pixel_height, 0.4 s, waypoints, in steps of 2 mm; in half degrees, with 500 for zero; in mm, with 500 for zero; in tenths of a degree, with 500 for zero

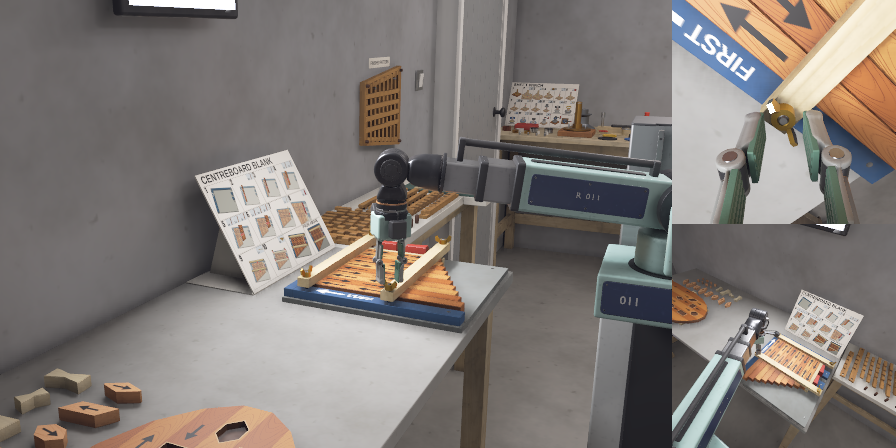R 112 489 1431, 0 100 0, 95 0 30, 28. Base. Camera 1440, 0 26 97, 100 0 0

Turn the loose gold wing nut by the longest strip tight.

R388280469500500500500 B500500500
